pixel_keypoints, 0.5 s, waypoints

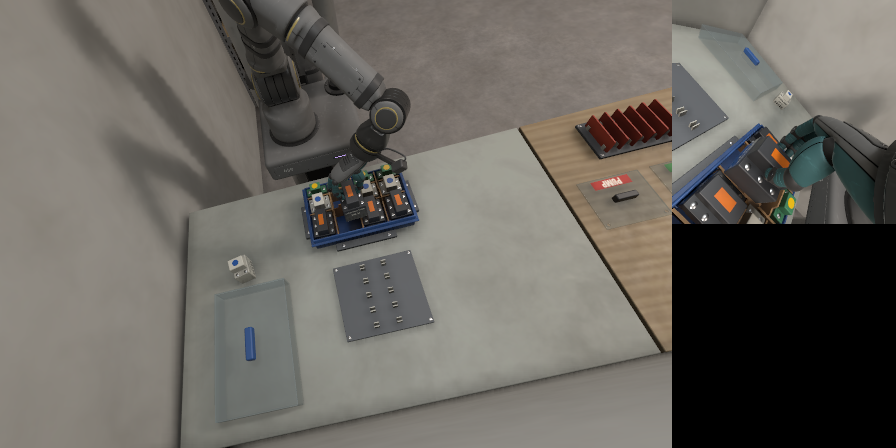R 30 -72 737, 17 46 87, -95 30 2, 23, tips 13 21 104, 18 56 105, 3 57 106. Base. Camera 773, -17 -46 -87

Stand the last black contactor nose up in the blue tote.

R497416520511461517500466518t501519494i500489497m500493497 B500500500
